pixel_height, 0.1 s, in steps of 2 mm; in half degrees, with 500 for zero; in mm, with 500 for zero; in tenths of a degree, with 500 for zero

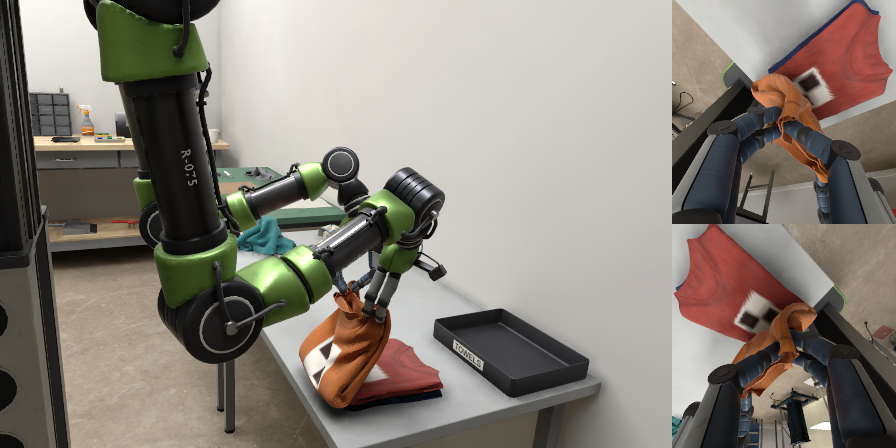R 91 386 828, -27 96 1, -38 -9 -92, 0, tips 0 -7 142, 12 9 145, -12 9 145. L 45 386 932, -17 96 -21, 94 9 -34, 0, tips 0 7 142, 12 -10 145, -12 -9 145. Base. Camera 1372, 1 27 96, 100 -5 0

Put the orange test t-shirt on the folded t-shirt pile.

R398324476495505507500t500509496i500492496m500491496 L369299476499495508500t500492496i500510496m500508497 B500500500
